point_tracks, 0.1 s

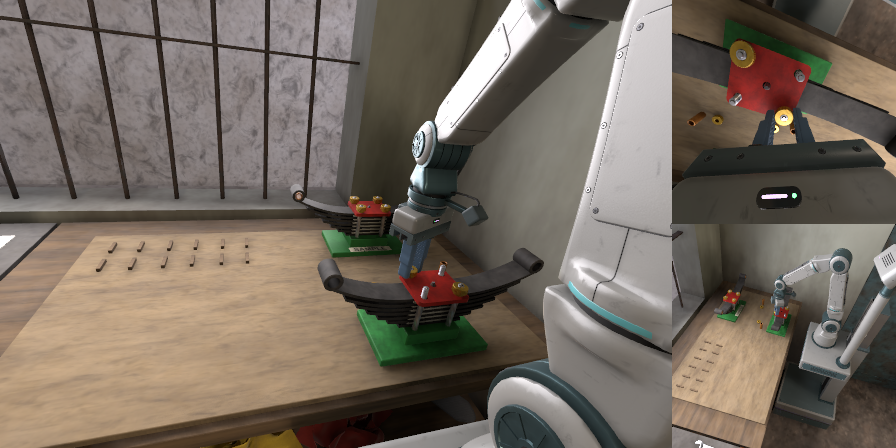R 138 80 588, -11 89 44, -76 21 -61, 25. Base. Camera 462, 11 -89 -44
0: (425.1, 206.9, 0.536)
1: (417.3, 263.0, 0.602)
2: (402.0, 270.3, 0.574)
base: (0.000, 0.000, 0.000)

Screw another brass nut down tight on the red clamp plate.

0: (425.2, 207.1, 0.535)
1: (417.6, 264.4, 0.598)
2: (402.1, 269.3, 0.577)
